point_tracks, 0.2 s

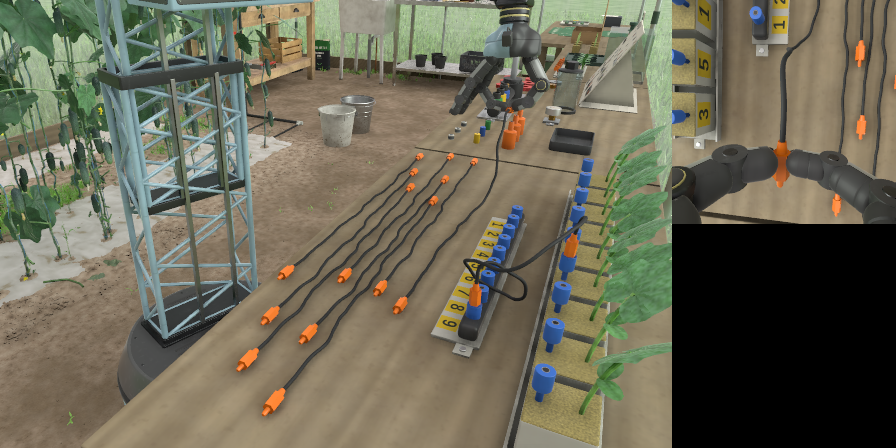R 374 -247 1165, 1 98 21, -89 -9 45, 6, tips 0 -17 158, 30 110 168, 0 12 160, -30 113 167. Base. Camera 495, 1 -89 -45
0: (511.2, 51.0, 1.140)
1: (514.0, 108.8, 1.159)
2: (501.7, 108.9, 1.170)
3: (0.000, -0.017, 0.158)
4: (0.030, 0.110, 0.168)
5: (0.000, 0.012, 0.160)
6: (-0.030, 0.113, 0.167)
base: (0.000, 0.000, 0.000)

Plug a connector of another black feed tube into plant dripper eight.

0: (509.3, 58.4, 1.102)
1: (517.1, 116.3, 1.098)
2: (507.0, 117.6, 1.107)
3: (0.000, -0.006, 0.152)
4: (0.030, 0.107, 0.170)
5: (0.000, -0.007, 0.148)
6: (-0.030, 0.110, 0.168)
